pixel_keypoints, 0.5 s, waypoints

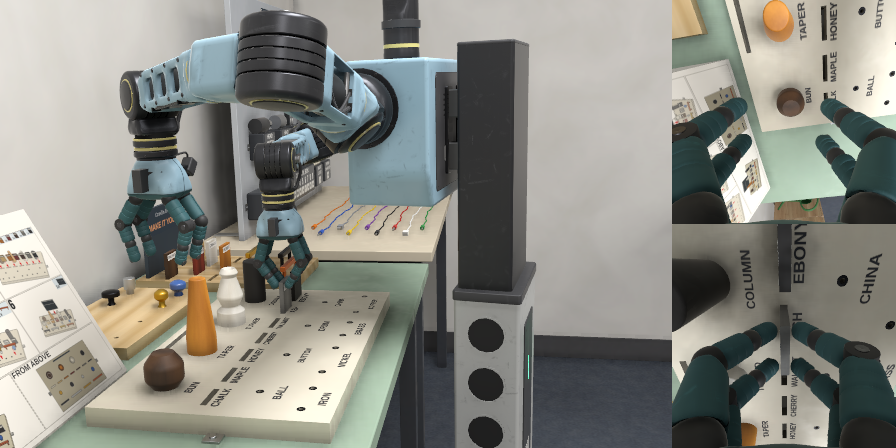R -96 102 1311, 6 98 18, 98 -2 -21, 11, tips 19 -13 130, 19 14 130, -19 14 130, -19 -13 131. L -245 39 1008, 4 98 20, 93 3 -37, 60, tips 18 38 131, 19 -38 131, -19 -38 131, -19 38 131. Base. Camera 1238, -4 -98 -19

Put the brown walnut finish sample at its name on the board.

R428445519423538519441538518t500497501i500502501m500501500r500497501 Lt500500500i500499500m500500500r500500500 B500500500
